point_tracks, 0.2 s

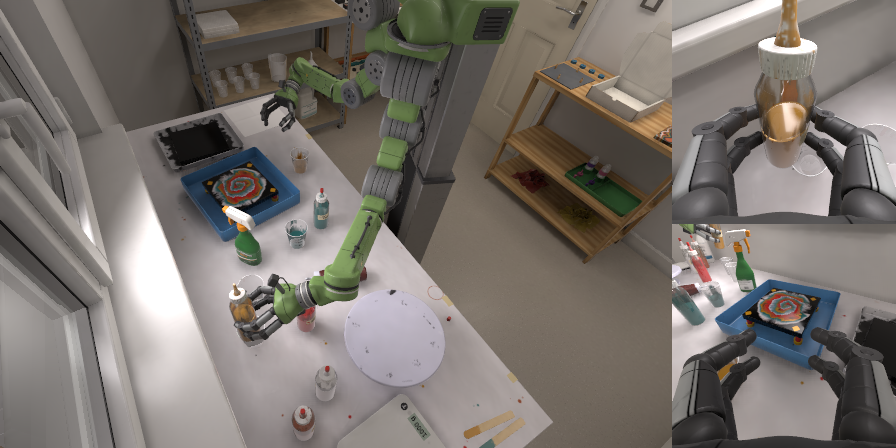R -237 -387 1427, -39 89 -22, -91 -34 22, 60, tips 18 -38 147, 18 38 147, -18 38 147, -18 -38 147. L -214 223 887, -90 37 22, -6 -60 80, 44, tips 19 30 146, 18 -30 146, -18 -31 146, -18 32 147. Base. Camera 1030, 5 -63 -77
0: (286.2, 96.4, 1.453)
1: (282.3, 125.0, 1.418)
2: (264.0, 119.1, 1.436)
3: (0.018, -0.038, 0.147)
4: (0.018, 0.038, 0.147)
5: (-0.018, 0.038, 0.147)
6: (-0.018, -0.038, 0.147)
10: (289.2, 300.0, 0.861)
11: (247.0, 306.2, 0.912)
12: (243.3, 327.6, 0.861)
13: (0.019, 0.030, 0.146)
14: (0.018, -0.030, 0.146)
15: (-0.018, -0.031, 0.146)
16: (-0.018, 0.032, 0.147)
base: (0.000, 0.000, 0.000)

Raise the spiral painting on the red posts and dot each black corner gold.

0: (286.2, 96.4, 1.453)
1: (282.3, 125.1, 1.417)
2: (264.0, 119.1, 1.435)
4: (0.018, 0.037, 0.147)
10: (295.9, 319.2, 0.861)
11: (248.8, 328.6, 0.889)
12: (250.5, 347.6, 0.857)
13: (0.019, 0.025, 0.146)
14: (0.019, -0.024, 0.145)
15: (-0.017, -0.023, 0.145)
16: (-0.017, 0.023, 0.145)
